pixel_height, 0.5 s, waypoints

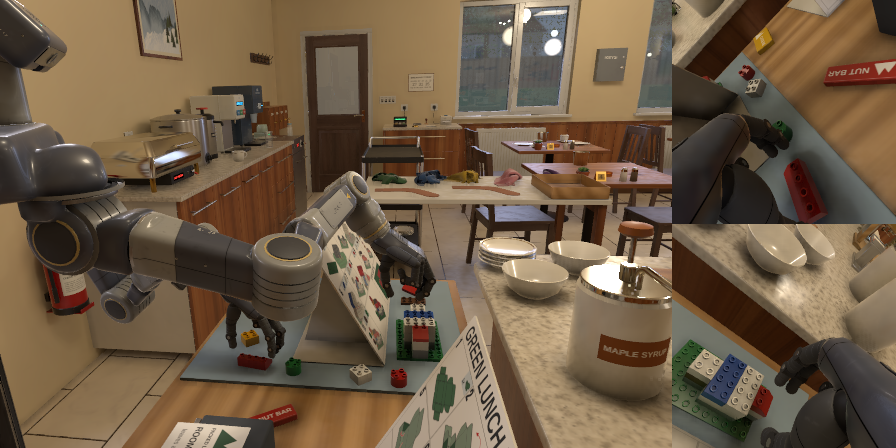R 129 397 836, 0 100 0, 99 0 -13, 42, tips 14 18 124, 23 75 125, 6 75 125, -10 40 66, -21 39 60. L -183 495 805, 0 100 0, -95 0 32, 77, tips 15 -1 125, 24 -93 126, 6 -93 125, -10 -41 66, -21 -39 60. Base. Camera 548, -1 29 96, 100 3 0

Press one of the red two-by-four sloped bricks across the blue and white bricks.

R404291150500500500501t500500500i500500500r500500500l500500500 L253354029500499500491t500495500i500503500m500503500r500500500l499500500 B500500500
